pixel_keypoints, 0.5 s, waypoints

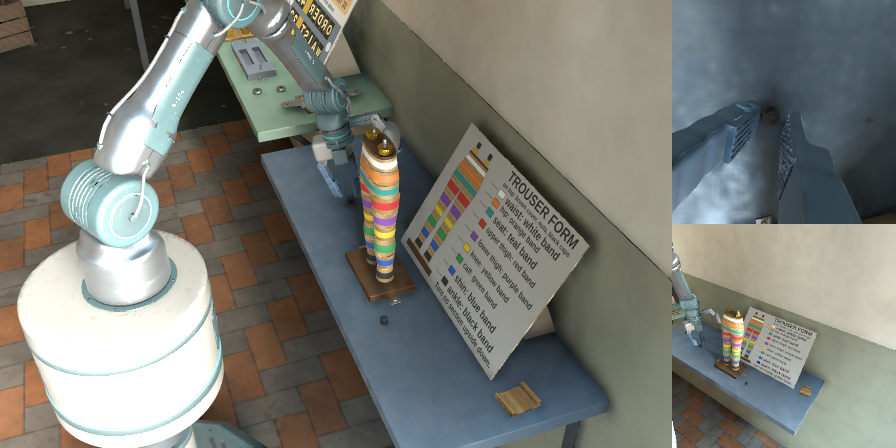R 39 -79 1767, 24 78 58, 97 -17 -17, 23. Base. Camera 1041, -4 -80 -60

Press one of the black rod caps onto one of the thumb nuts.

R504396508508463508526458508
